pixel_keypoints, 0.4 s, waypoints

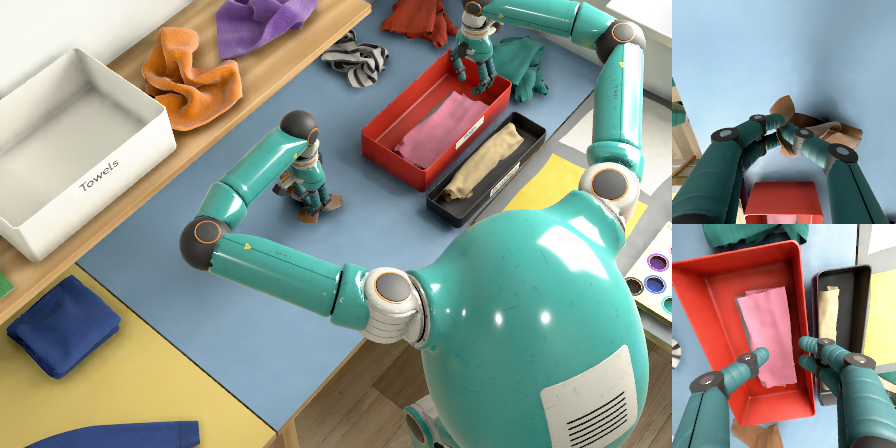R 306 -325 1977, 6 59 80, 68 57 -47, 32, tips 0 -25 145, 12 24 147, -12 24 147. L -55 -43 1826, 6 58 81, -69 -57 45, 0, tips 0 6 143, 12 -8 145, -12 -7 145. Base. Camera 1614, -4 -57 -82

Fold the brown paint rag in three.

R637235490627287490641303491t500500500i500499500m500499500 L476390483476439485484450484t500495498i500504498m500504498
